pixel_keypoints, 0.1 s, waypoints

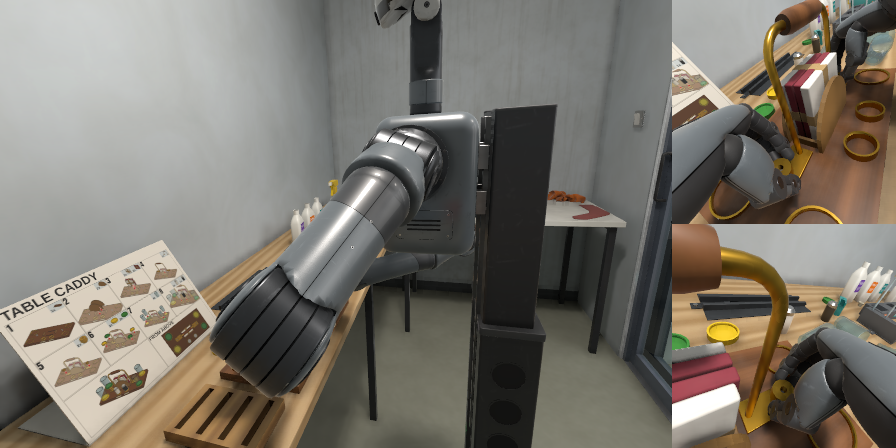R -81 232 1030, -28 94 20, -38 -30 88, 23, tips 16 27 123, 25 67 124, 6 66 124, -14 43 56. L -147 294 823, 32 82 48, 53 26 -81, 20, tips 18 -28 123, 25 -62 124, 6 -67 124, -14 -43 57. Base. Camera 545, -6 -96 -27

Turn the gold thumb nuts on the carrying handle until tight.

R483557507477617498469605503t500501500i500501500m500500500r500500500 L420628496445685501434670503t500499500i500500500m500500500r500501500 B500500500
